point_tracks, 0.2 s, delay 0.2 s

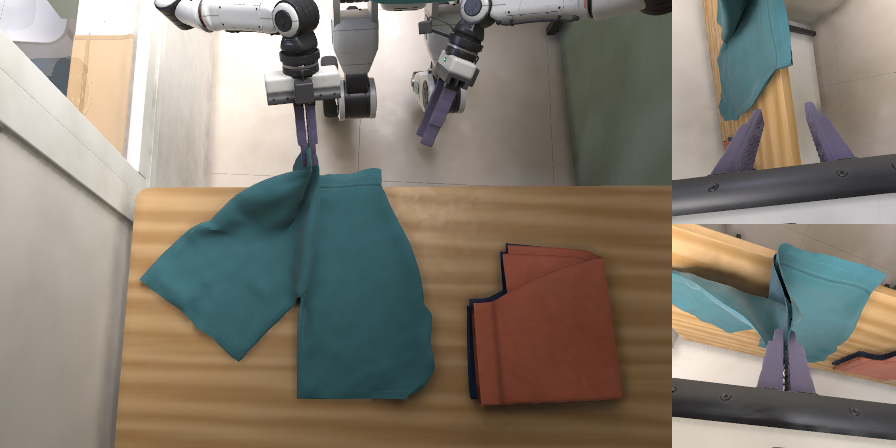R -51 -124 1114, 6 85 52, 99 -12 8, 3. L 184 -182 1211, -34 86 37, 0 -40 92, 56. Base. Camera 1193, 0 -25 -97
0: (302.4, 95.9, 1.051)
1: (301.9, 157.9, 1.113)
2: (314.1, 156.6, 1.115)
10: (448.8, 78.4, 1.166)
11: (422.2, 129.6, 1.246)
12: (427.6, 139.3, 1.176)
base: (0.000, 0.000, 0.000)

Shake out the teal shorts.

0: (327.0, 99.5, 1.066)
1: (325.9, 160.7, 1.126)
2: (335.4, 158.4, 1.133)
10: (448.9, 78.4, 1.166)
11: (422.3, 129.6, 1.246)
12: (427.6, 139.2, 1.176)
